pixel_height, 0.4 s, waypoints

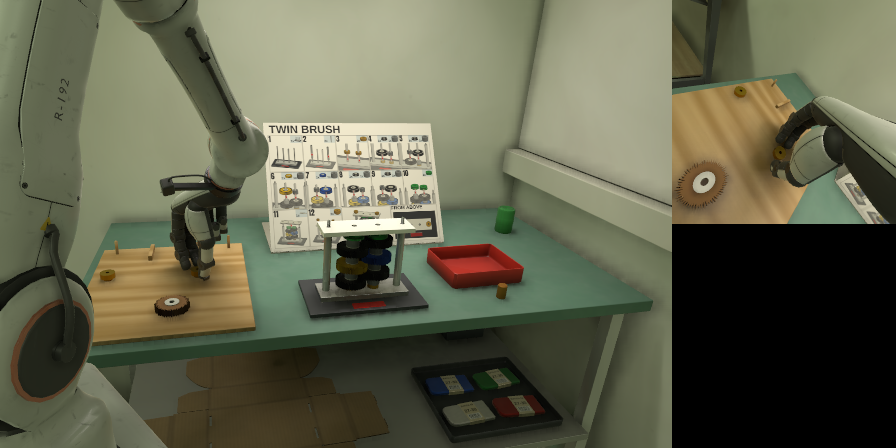R -249 425 856, 0 100 0, -63 0 77, 33, tips 21 39 177, 33 94 178, 9 94 178, -14 57 93, -30 56 84. Base. Camera 459, 2 36 93, 100 -5 0

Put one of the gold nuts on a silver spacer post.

R196265031500500500499t500501500i500499500m500498500r500500499l501500500 B500500500
